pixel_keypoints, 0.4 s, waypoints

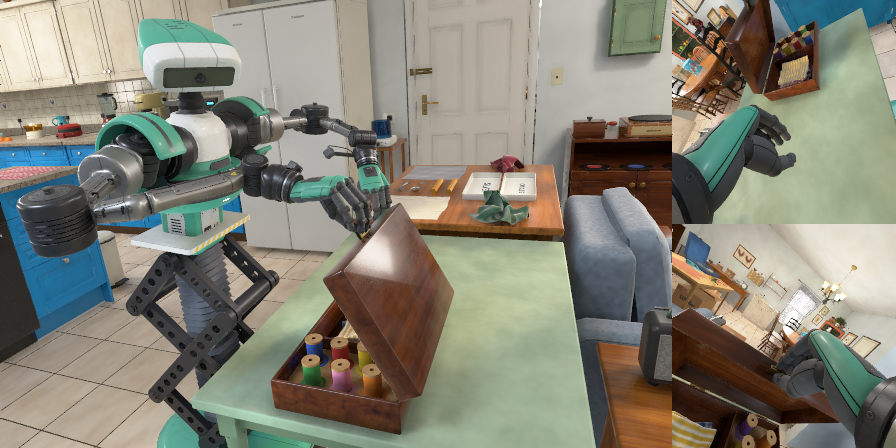R 47 2 849, 62 79 4, 70 -52 -49, 1, tips 15 35 124, 20 51 126, 5 52 124, -12 53 122, -27 49 109. L 91 -22 1281, 8 94 32, -15 -31 94, 20, tips 15 -29 125, 21 -65 125, 4 -65 125, -13 -65 122, -27 -67 109. Base. Camera 564, -9 -94 -32

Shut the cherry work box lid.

R480427506519507501524500505t500516495i500491496m499496498r500499500 L529423500530483503534491497i500500500m500499499r500500500l500500500 B500500500
